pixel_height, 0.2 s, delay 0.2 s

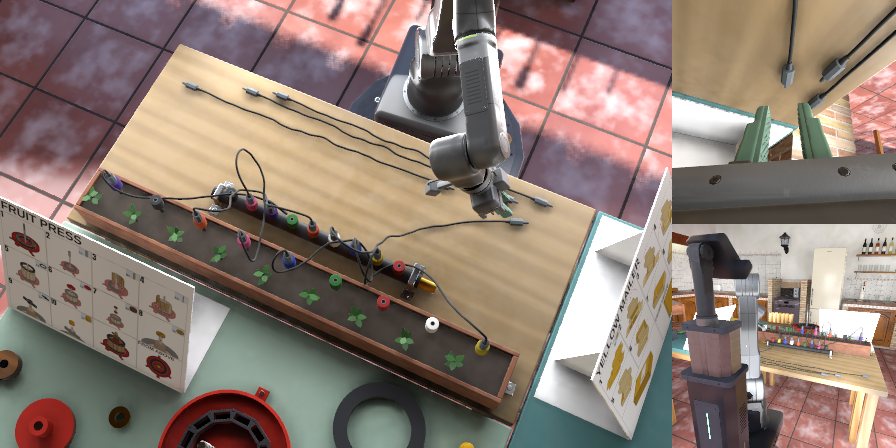R 292 1425 620, 54 84 -6, -8 12 99, 25. Base. Camera 1519, -3 92 38, 100 3 0

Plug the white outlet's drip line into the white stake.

R510213046513515477500
